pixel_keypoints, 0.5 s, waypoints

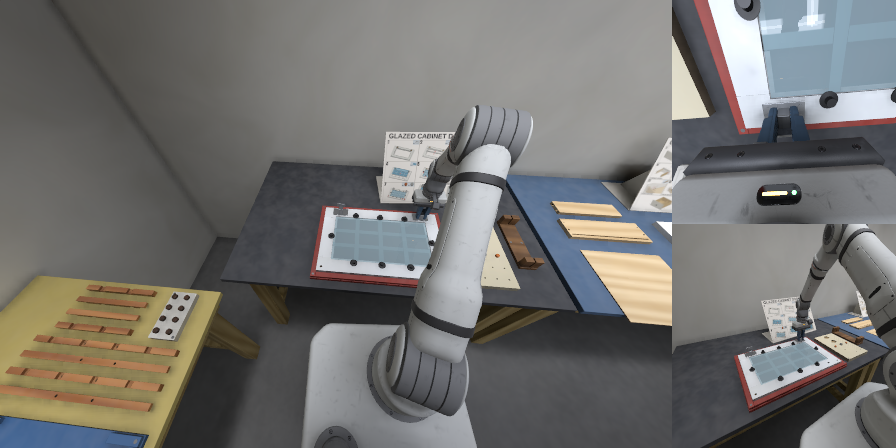R 348 -34 915, 0 63 77, -100 -7 6, 17. Base. Camera 738, 0 -63 -78

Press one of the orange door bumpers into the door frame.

R593453495590485495578485496 B500500500
